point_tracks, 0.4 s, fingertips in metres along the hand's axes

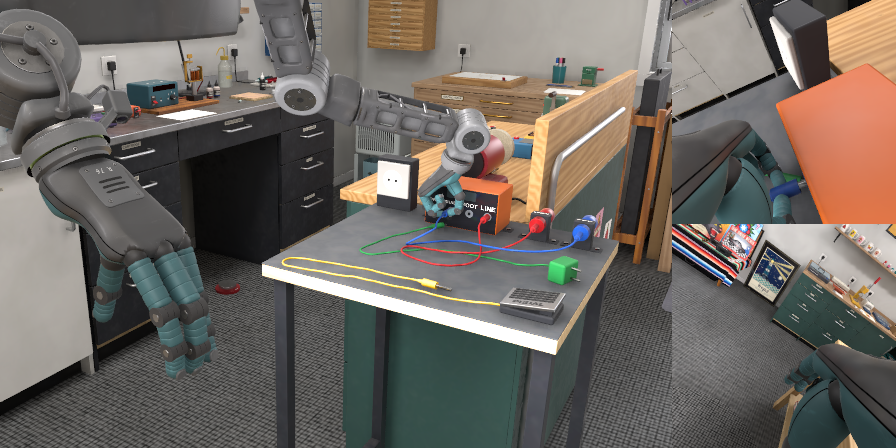R -149 84 547, -2 95 33, 82 20 -54, 96, tips 15 -12 123, 21 106 124, 4 106 125, -13 107 122. L 244 -12 1510, 30 89 36, 86 -9 -50, 1, tips 16 -35 105, 19 -56 108, 7 -45 63, -10 -43 56. Base. Camera 508, 1 -94 -33
0: (137.0, 182.8, 0.508)
1: (102.9, 307.9, 0.579)
2: (200.4, 348.9, 0.516)
3 thumb: (0.015, -0.012, 0.123)
4 index: (0.021, 0.106, 0.124)
5 middle: (0.004, 0.106, 0.125)
6 ring: (-0.013, 0.107, 0.122)
10: (432.3, 167.9, 1.467)
11: (450.0, 217.1, 1.504)
12: (441.1, 218.0, 1.515)
13 thumb: (0.016, -0.035, 0.105)
14 index: (0.019, -0.056, 0.108)
15 middle: (0.007, -0.045, 0.063)
16 ring: (-0.010, -0.043, 0.056)
base: (0.000, 0.000, 0.000)

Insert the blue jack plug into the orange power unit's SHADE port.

0: (140.1, 183.1, 0.511)
1: (106.0, 307.6, 0.581)
2: (203.4, 348.3, 0.519)
10: (436.9, 164.1, 1.481)
11: (454.6, 212.7, 1.519)
12: (446.2, 213.6, 1.529)
13 thumb: (0.021, -0.061, 0.086)
14 index: (0.026, -0.029, 0.084)
